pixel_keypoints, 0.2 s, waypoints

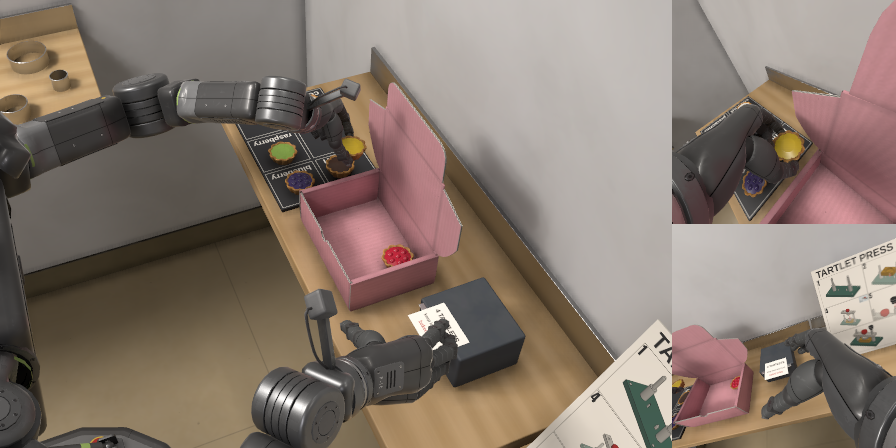R 73 129 934, 3 -22 98, 100 3 -2, 96, tips 15 -12 123, 21 106 124, 4 106 125, -13 107 122, -28 104 102. L 22 -133 1321, 42 64 64, -9 73 -68, 26, tips 15 -17 124, 15 -73 125, 6 -44 67, -10 -42 59, -22 -41 54. Base. Camera 985, 1 -68 -74

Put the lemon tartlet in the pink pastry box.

R564713500t500500500 L496334468524422474525402467t500495500i501505499m500500500r500500500l500500500 B500500500
